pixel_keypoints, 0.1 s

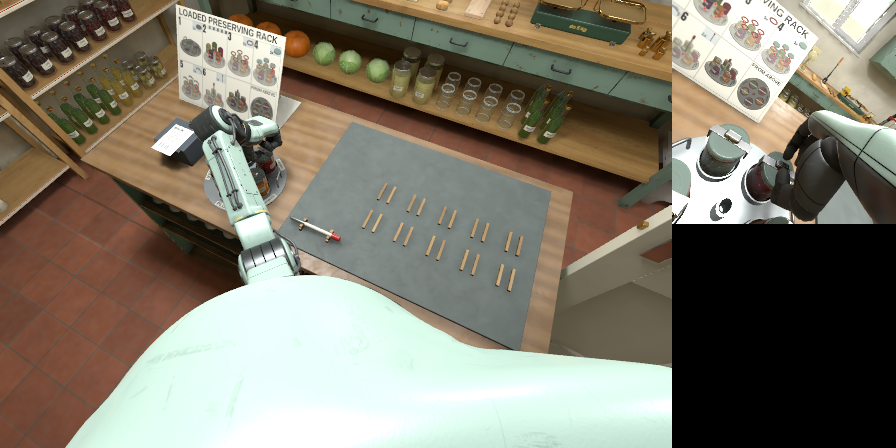R -216 -215 940, 2 45 89, 51 -78 37, 7, tips 22 38 129, 24 75 131, 8 52 89, -13 48 79. Head -17 60. Camera 796, 0 -50 -87

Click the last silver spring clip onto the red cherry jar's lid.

R418341476424393477431380481t500495500i500504500m500500500r500500500
